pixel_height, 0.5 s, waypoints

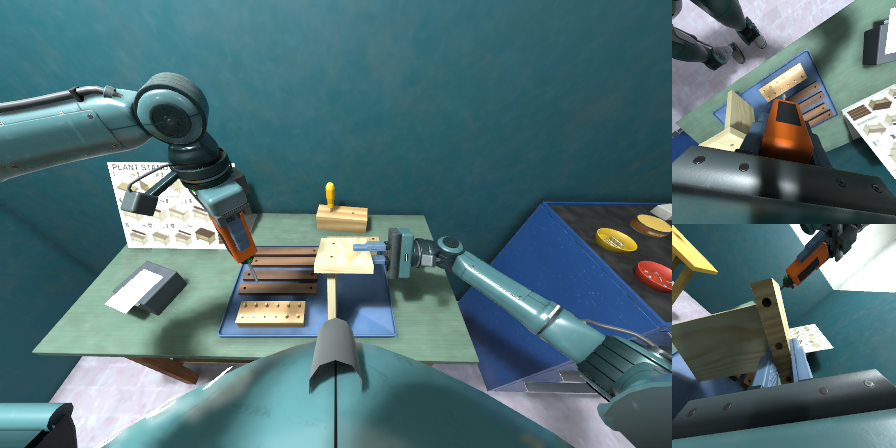R 52 423 324, -100 1 0, -1 -88 48, 18. L -179 295 266, 0 100 0, -71 0 71, 42. Base. Head 0 45. Camera 643, 0 71 71, 100 0 0

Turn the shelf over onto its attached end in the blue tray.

R356250203410504495483 L226272255500500500490 B500500500
